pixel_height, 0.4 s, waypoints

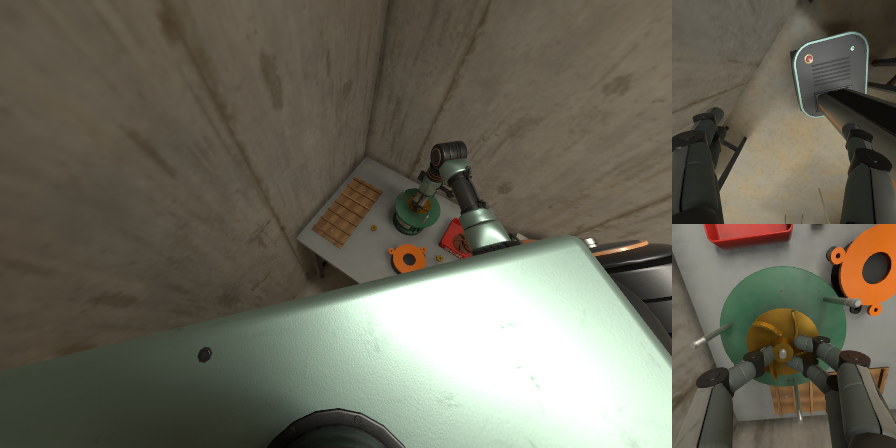R 310 706 435, 1 100 -1, -63 0 -77, 13, tips 0 -17 143, 12 18 145, -12 9 145. L -273 813 -107, 0 100 0, 100 0 -4, 126, tips 0 75 146, 12 -74 147, -12 -74 147. Base. Camera 867, 0 90 44, 100 0 0

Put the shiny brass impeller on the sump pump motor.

R419201152500500500487t500534481i500466481m500471482 L246370053t500500500i500500500m500500500 B500500500
